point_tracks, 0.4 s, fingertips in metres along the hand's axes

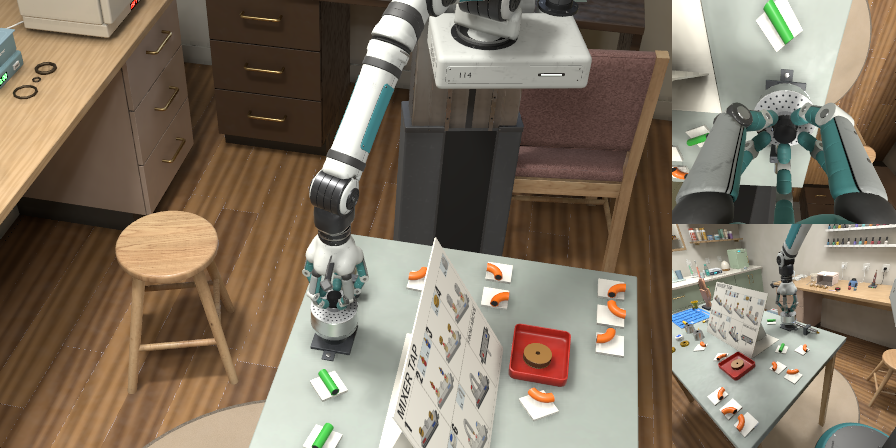R -2 135 1851, 0 76 65, -46 -57 68, 35, tips 0 -26 146, 25 -8 146, 15 21 146, -15 20 146, -24 -8 146. Base. Camera 1419, 0 -76 -65
0: (333.6, 247.0, 1.773)
1: (340.6, 302.7, 1.832)
2: (327.3, 284.8, 1.869)
3 thumb: (0.000, -0.026, 0.146)
4 index: (0.025, -0.008, 0.146)
5 middle: (0.015, 0.021, 0.146)
6 ring: (-0.015, 0.020, 0.146)
7 little: (-0.024, -0.008, 0.146)
base: (0.000, 0.000, 0.000)

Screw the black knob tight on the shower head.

0: (333.7, 246.7, 1.773)
1: (347.9, 295.7, 1.846)
2: (319.8, 291.4, 1.855)
4 index: (0.024, -0.008, 0.147)
5 middle: (0.015, 0.020, 0.146)
6 ring: (-0.015, 0.021, 0.146)
7 little: (-0.025, -0.008, 0.146)
